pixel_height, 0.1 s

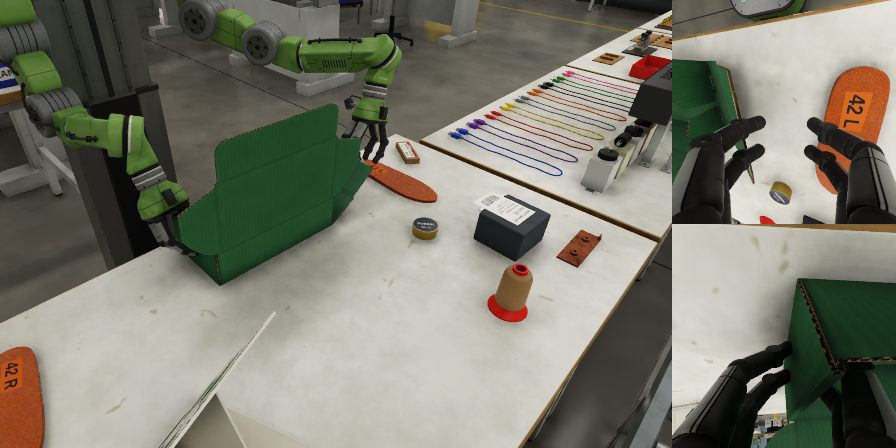R -282 621 731, 41 86 -29, 65 -5 76, 3, tips 18 4 144, 18 23 144, -18 21 145, -18 2 144. L 83 579 1072, -15 93 -33, 72 33 61, 45, tips 18 33 146, 18 -28 146, -18 -31 146, -18 33 146. Base. Camera 663, 2 60 80, 100 -3 0

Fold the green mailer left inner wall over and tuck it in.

R190250041501500500497t500525481i500459474m500457474r500537467 L354155094502500498510t500500500i500490502m500495501r500501500 B500500500
